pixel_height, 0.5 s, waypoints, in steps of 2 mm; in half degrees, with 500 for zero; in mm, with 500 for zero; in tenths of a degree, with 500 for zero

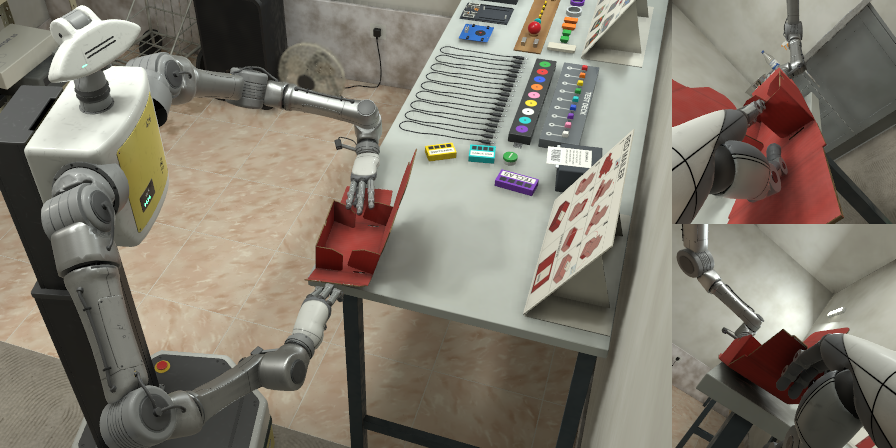R -88 1387 1250, 31 67 68, 28 -74 61, 56, tips 13 15 134, 25 87 135, 6 87 135, -12 87 131. L 6 1431 1647, 4 89 -46, 14 45 88, 66, tips 26 -83 105, 34 -163 93, 6 -168 108, -24 -163 95. Base. Camera 2240, -3 67 74, 100 4 0

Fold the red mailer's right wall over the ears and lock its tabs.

R327290444493486502499t500500500i500500500m500500500 L361210402503500500504t498507508i502505508m500500500r500501503 B500500500
